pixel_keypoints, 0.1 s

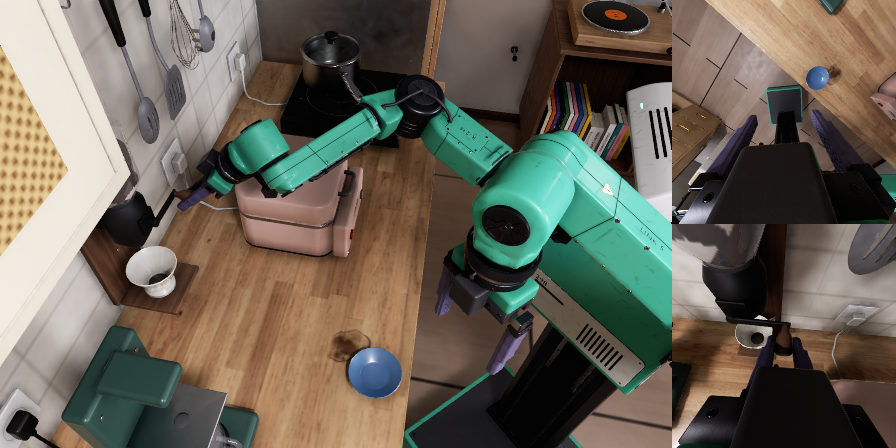R -278 -48 960, -70 35 62, 20 -74 64, 24. L 158 131 607, 0 65 76, -55 -63 54, 80. Camera 949, 0 -65 -76

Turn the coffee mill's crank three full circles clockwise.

R387465526349512527357490523 L652574503601615502659709502
